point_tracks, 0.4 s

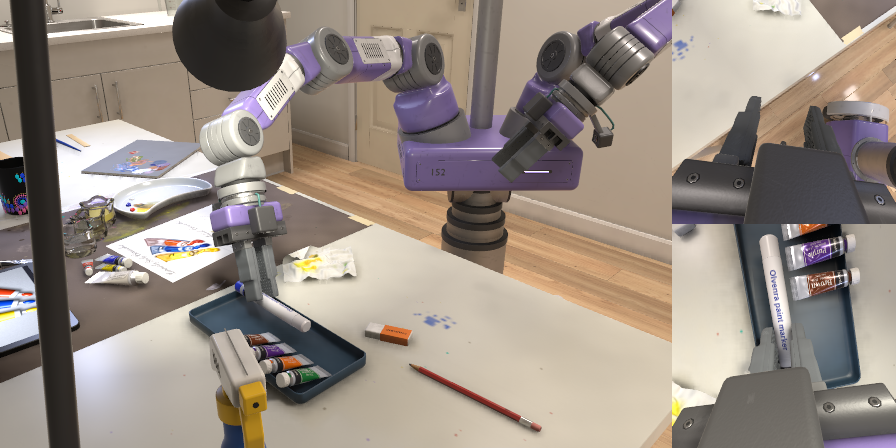R -105 95 874, 20 98 -7, -72 10 -69, 16. L 272 -93 987, -65 68 34, 4 -41 91, 45. Camera 489, -2 -91 -41
0: (244.3, 207.3, 0.882)
1: (270.7, 287.8, 0.887)
2: (250.0, 292.3, 0.861)
10: (563.9, 109.0, 0.947)
11: (501.2, 158.0, 1.017)
12: (509.8, 171.4, 0.957)

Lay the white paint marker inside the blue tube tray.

0: (245.8, 217.8, 0.889)
1: (270.6, 298.1, 0.891)
2: (252.8, 302.1, 0.869)
10: (564.0, 108.9, 0.947)
11: (501.3, 157.9, 1.017)
12: (509.9, 171.3, 0.957)
